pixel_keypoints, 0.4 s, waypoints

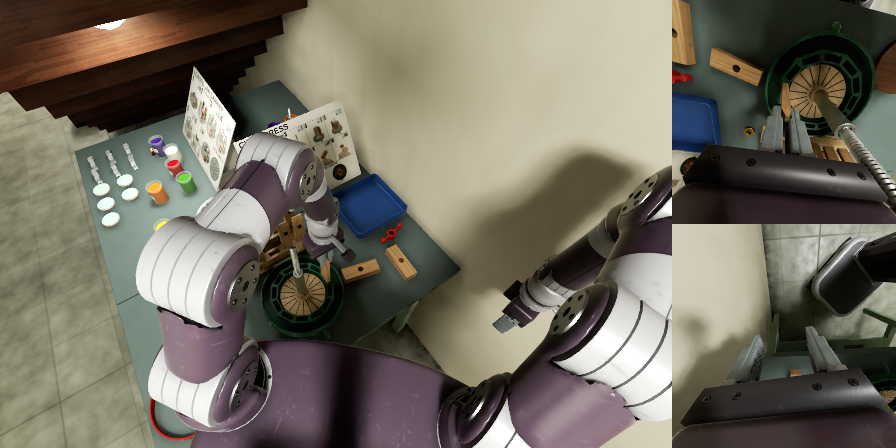R 411 221 769, 0 57 82, -76 53 -37, 60. L -31 93 881, 0 56 83, -84 45 -31, 11. Base. Camera 976, 0 -57 -82

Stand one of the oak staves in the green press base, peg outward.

R696609500 L486515500485553502490546498 B500500500
